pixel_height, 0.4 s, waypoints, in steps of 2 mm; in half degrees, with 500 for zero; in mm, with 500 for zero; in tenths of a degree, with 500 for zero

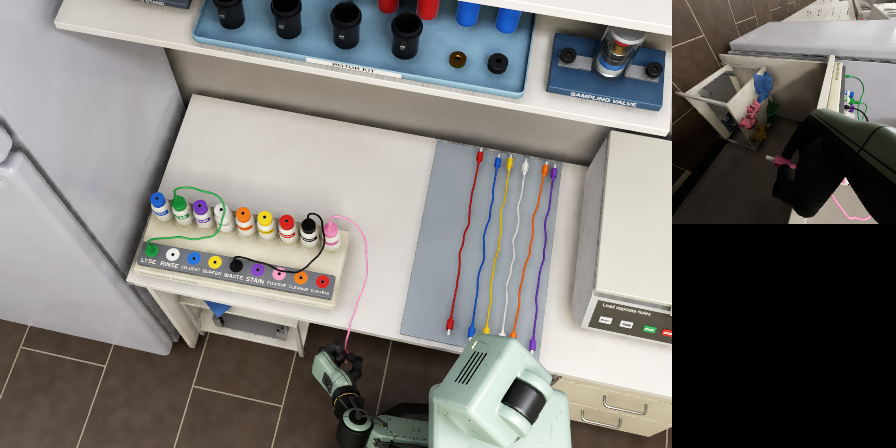R -5 1833 482, 43 55 72, -88 7 47, 0, tips 21 41 128, 25 66 129, 8 54 76, -14 52 67. Base. Camera 2530, -2 91 41, 100 2 0

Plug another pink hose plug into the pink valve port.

R331339377509493502501t506525485i504478485m500500500r500499501 B500500500
